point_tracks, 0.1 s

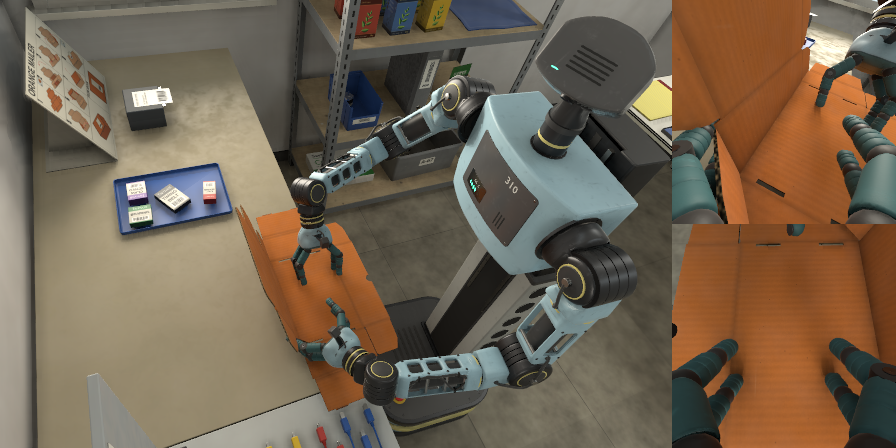R -44 127 1194, 10 93 34, -92 22 -32, 80, tips 19 -48 131, 19 48 131, -19 48 132, -19 -48 131. L -50 234 1065, -63 -37 68, 72 -61 33, 108, tips 19 60 131, 19 -64 130, -19 -60 131, -19 60 131. Base. Camera 1794, 13 -61 -78
0: (312.5, 228.9, 1.153)
1: (335.7, 266.8, 1.210)
2: (299.8, 276.7, 1.178)
3: (0.019, -0.048, 0.131)
4: (0.019, 0.048, 0.131)
5: (-0.019, 0.048, 0.132)
6: (-0.019, -0.048, 0.131)
10: (346.8, 352.7, 0.983)
11: (333.1, 305.2, 1.086)
12: (292.8, 342.7, 1.044)
13: (0.019, 0.060, 0.131)
14: (0.019, -0.064, 0.130)
15: (-0.019, -0.060, 0.131)
16: (-0.019, 0.060, 0.131)
base: (0.000, 0.000, 0.000)

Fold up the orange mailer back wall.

0: (310.3, 232.4, 1.162)
1: (335.6, 268.8, 1.218)
2: (299.8, 279.9, 1.189)
3: (0.019, -0.049, 0.131)
5: (-0.019, 0.055, 0.132)
10: (348.8, 346.8, 0.991)
11: (333.4, 308.1, 1.103)
12: (296.4, 336.0, 1.050)
14: (0.019, -0.051, 0.133)
15: (-0.019, -0.055, 0.132)
16: (-0.019, 0.061, 0.131)
